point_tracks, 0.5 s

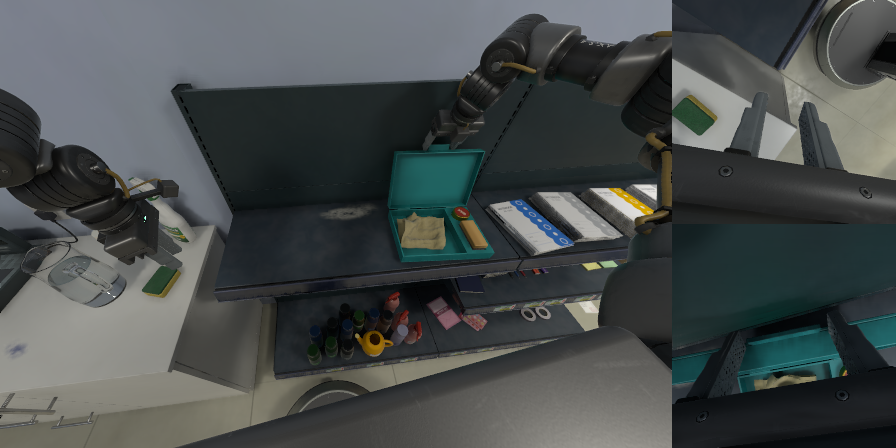R 315 -239 678, -2 26 96, 100 -4 3, 76. L -334 66 462, 13 61 78, 44 67 -60, 30. Base. Head -13 49. Camera 577, 0 -66 -75
0: (461.4, 115.4, 0.563)
1: (423.4, 144.6, 0.677)
2: (454.5, 143.8, 0.680)
10: (121.9, 218.9, 0.368)
11: (172.9, 264.7, 0.447)
12: (172.6, 246.2, 0.477)
base: (0.000, 0.000, 0.000)
head: (-0.218, 0.849)

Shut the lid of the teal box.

0: (461.4, 115.8, 0.564)
1: (424.9, 144.9, 0.678)
2: (453.0, 144.1, 0.681)
10: (122.0, 218.8, 0.368)
11: (172.9, 264.6, 0.447)
12: (172.7, 246.2, 0.477)
